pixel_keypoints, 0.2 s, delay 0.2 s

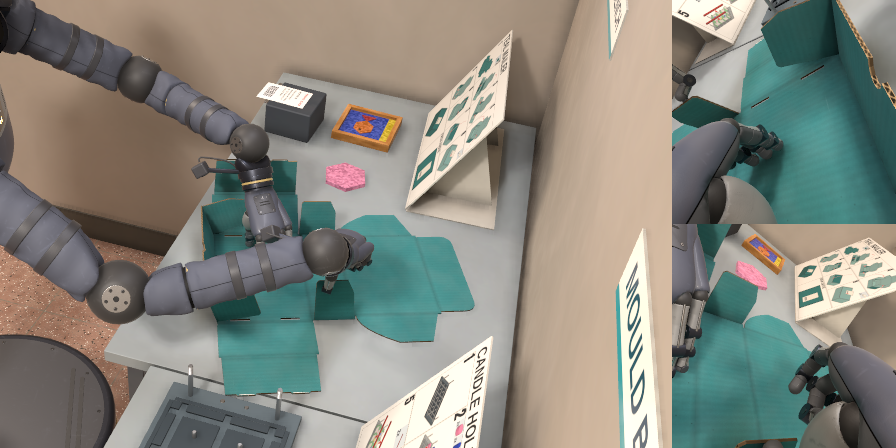R 4 88 1501, -2 64 77, 37 -71 60, 28, tips 19 19 108, 15 81 112, 6 44 74, -10 40 66, -21 39 59. L -146 68 1607, -7 79 61, -41 -58 71, 96, tips 15 11 123, 21 -106 124, 4 -107 125, -12 -106 122, -28 -105 102. Base. Camera 1838, 11 -78 -62

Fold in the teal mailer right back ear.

R497510539489589536500554538t497493504i500500500m500500501r500500501l500500500 L425496512412540511431595518t500490502i500500500m501509504r499500500l500500500 B500500499
